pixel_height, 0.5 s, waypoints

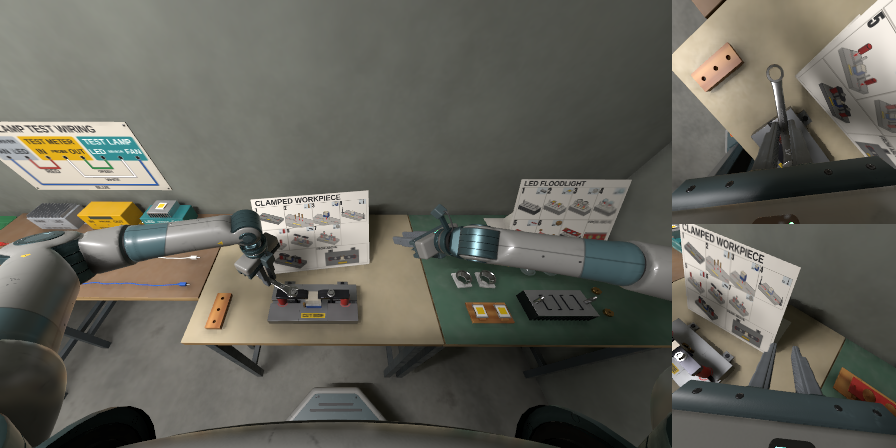R 211 565 445, -36 70 61, 86 0 50, 28. L -221 676 360, 0 100 -1, 47 1 88, 17. Base. Head 0 48. Camera 793, 0 75 67, 100 0 0

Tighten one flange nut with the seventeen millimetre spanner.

R401237227500500500500 L275272117501532499483 B500500500
